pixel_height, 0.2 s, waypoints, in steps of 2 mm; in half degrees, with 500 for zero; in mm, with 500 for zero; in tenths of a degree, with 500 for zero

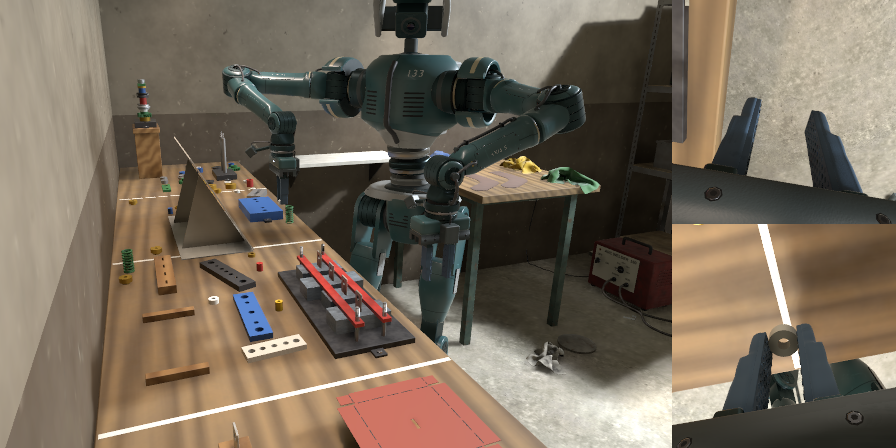R -146 362 1382, -2 100 -1, -36 1 93, 21. L 209 407 967, 0 100 0, 93 0 36, 36. Base. Camera 1344, 0 30 95, 100 -1 0

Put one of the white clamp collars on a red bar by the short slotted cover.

R290203492499500500479 L436272469500500500500 B500500500
